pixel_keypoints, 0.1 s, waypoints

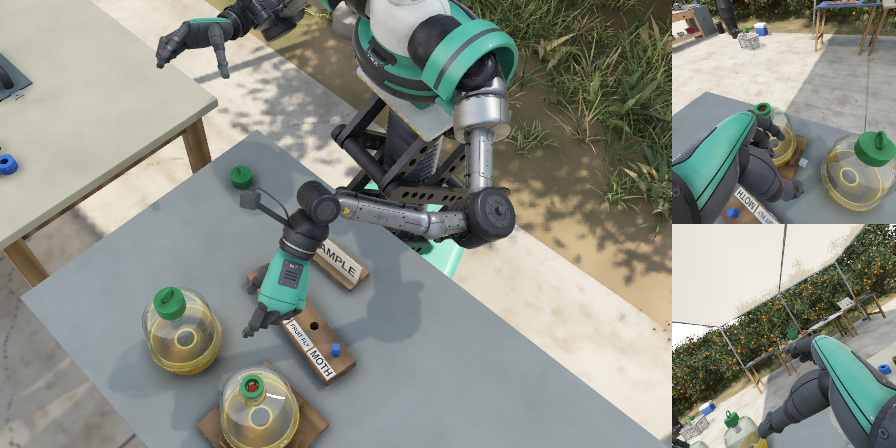R -269 -304 1205, -2 90 -44, -91 -20 -36, 96, tips 15 -12 123, 21 106 124, 4 106 125, -13 107 122, -28 104 102. L -141 142 1041, -51 48 71, 2 -82 57, 42, tips 15 -7 125, 15 -86 126, 7 -44 74, -10 -40 65, -21 -39 60. Base. Camera 1153, 1 -57 -82

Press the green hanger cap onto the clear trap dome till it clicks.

R366190500 L445564525417581526411634525t500501500i500500500m499500500r500500501l500500500 B500500500
